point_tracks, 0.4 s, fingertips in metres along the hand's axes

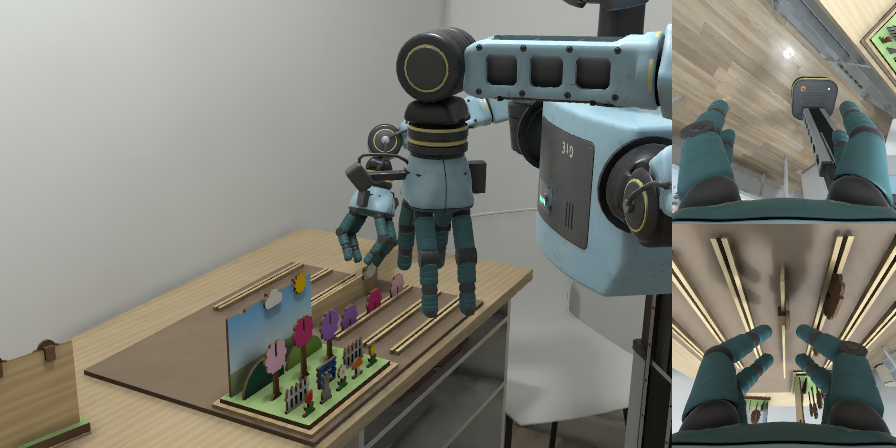R 51 62 1772, -19 98 -3, 85 15 -50, 24, tips 19 -20 131, 19 20 131, -19 21 131, -19 -21 131. L 101 57 962, 1 95 30, -12 -29 95, 112, tips 19 66 131, 19 -66 131, -19 -66 131, -19 66 131. Base. Camera 676, -1 -95 -30
0: (373.8, 193.5, 1.775)
1: (352.0, 253.5, 1.783)
2: (372.2, 257.4, 1.761)
3 thumb: (0.019, -0.020, 0.131)
4 index: (0.019, 0.020, 0.131)
5 middle: (-0.019, 0.021, 0.131)
6 ring: (-0.019, -0.021, 0.131)
10: (435.9, 164.8, 0.927)
11: (420.1, 256.9, 1.025)
12: (448.1, 301.9, 0.900)
13 thumb: (0.019, 0.066, 0.131)
14 index: (0.019, -0.066, 0.131)
15 middle: (-0.019, -0.066, 0.131)
16 ring: (-0.019, 0.066, 0.131)
base: (0.000, 0.000, 0.000)

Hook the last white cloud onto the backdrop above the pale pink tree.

0: (374.5, 204.9, 1.782)
1: (355.5, 265.2, 1.786)
2: (369.9, 268.1, 1.770)
3 thumb: (0.019, -0.012, 0.131)
4 index: (0.019, 0.014, 0.131)
5 middle: (-0.019, 0.015, 0.131)
6 ring: (-0.019, -0.013, 0.131)
10: (436.0, 164.7, 0.927)
11: (420.0, 256.7, 1.025)
12: (448.1, 301.7, 0.900)
